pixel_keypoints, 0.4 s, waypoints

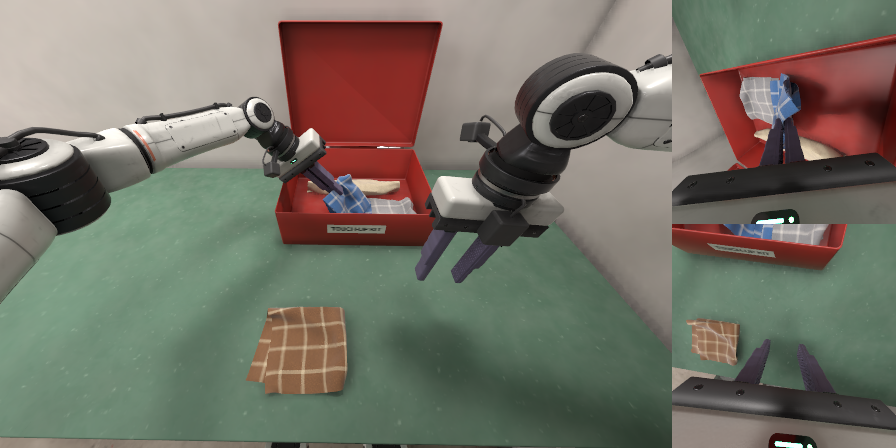R 169 77 382, -9 69 72, 100 8 5, 51. L 1 -87 620, 62 44 65, -79 41 46, 4. Base. Head 0 46. Camera 1281, 0 -70 -72

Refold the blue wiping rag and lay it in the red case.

R641492500 L459415529486460525495452520 B500500500
